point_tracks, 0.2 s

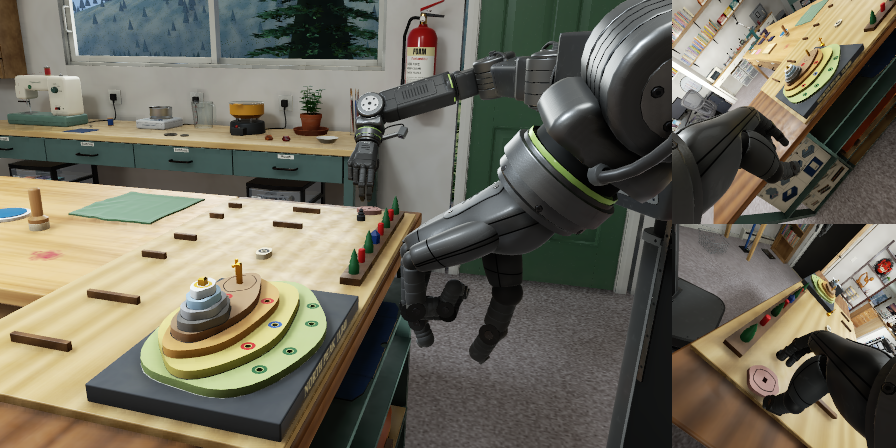R 75 -71 1269, -2 95 30, -22 29 -93, 51, tips 12 8 104, 20 71 106, 5 71 106, -8 33 55, -18 33 50. L 79 77 372, -1 95 30, 87 16 -47, 14, tips 12 -21 104, 13 -58 106, 6 -37 62, -8 -34 55, -18 -33 50. Base. Camera 366, 1 -96 -30
0: (369.4, 140.1, 1.233)
1: (369.9, 188.5, 1.302)
2: (364.9, 195.8, 1.236)
3: (0.012, 0.008, 0.104)
4: (0.020, 0.071, 0.106)
5: (0.005, 0.071, 0.106)
6: (-0.008, 0.033, 0.055)
7: (-0.018, 0.033, 0.050)
10: (466.2, 161.9, 0.336)
11: (476.3, 343.7, 0.364)
12: (427.6, 330.9, 0.380)
13: (0.012, -0.021, 0.104)
14: (0.013, -0.058, 0.106)
15: (0.006, -0.037, 0.062)
16: (-0.008, -0.034, 0.055)
17: (-0.018, -0.033, 0.050)
base: (0.000, 0.000, 0.000)

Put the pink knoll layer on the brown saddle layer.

0: (369.6, 145.4, 1.235)
1: (370.4, 193.6, 1.303)
2: (365.5, 201.0, 1.238)
6: (-0.009, 0.034, 0.055)
10: (466.6, 162.0, 0.336)
11: (476.4, 343.8, 0.364)
12: (427.8, 331.1, 0.380)
15: (0.005, -0.036, 0.061)
